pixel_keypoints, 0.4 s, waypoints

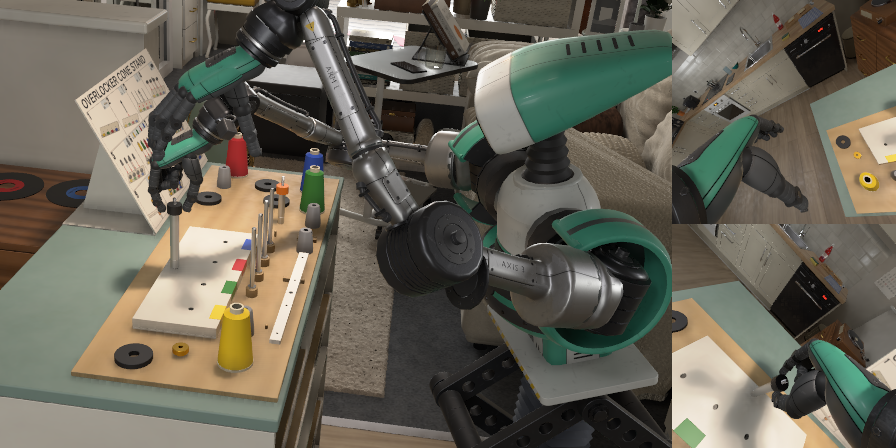R -279 -33 1453, -8 90 42, -99 -2 -15, 16, tips 14 25 124, 16 67 126, 7 45 65, -10 41 59, -22 41 53. L -161 -97 1057, -8 90 43, 99 1 17, 96, tips 15 12 123, 21 -106 124, 4 -106 125, -13 -107 122, -28 -104 102. Base. Camera 1627, 8 -90 -43

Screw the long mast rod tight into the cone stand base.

R338372500345470499332470501t488511500i512489499m500500502r500500502l501500502 L373243499418385499325382499 B500500500
